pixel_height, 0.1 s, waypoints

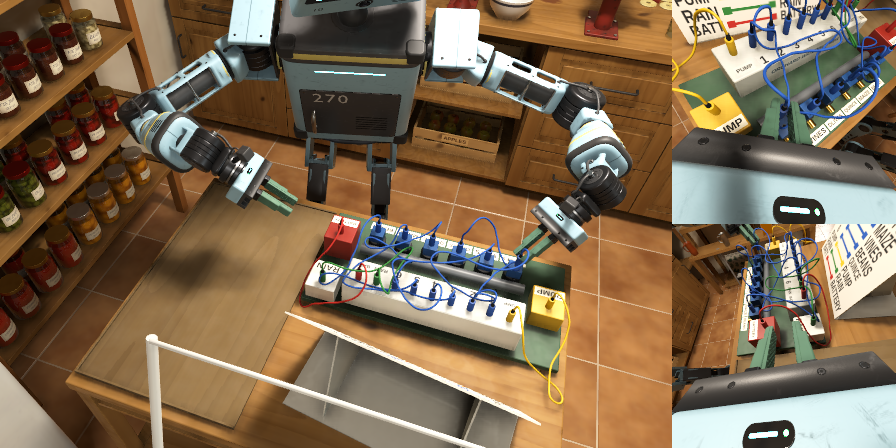R -95 819 815, 83 50 -25, -29 0 -96, 24. L 408 895 745, -69 64 -33, -44 -1 90, 13. Base. Camera 1023, 1 73 68, 100 -1 0

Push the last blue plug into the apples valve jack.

R301200213500505500500 L522253128500500501487 B500500500
